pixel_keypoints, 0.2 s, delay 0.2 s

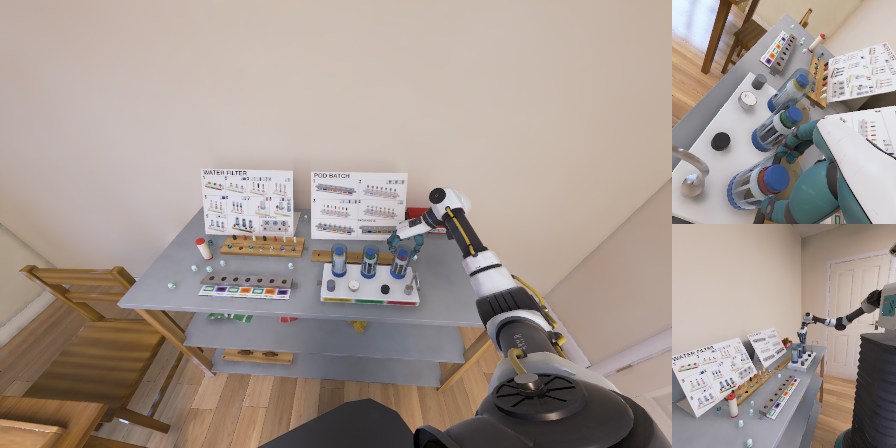R 232 93 765, 1 76 65, -99 -8 11, 49, tips 16 15 125, 24 79 125, 6 79 126, -10 42 56, -22 42 51. Base. Head -22 40. Camera 723, 0 -76 -64

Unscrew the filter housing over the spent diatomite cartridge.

R574497499573535513559541484t501536490i498481496m500480494r500501499l500500500 B500500500 E500500
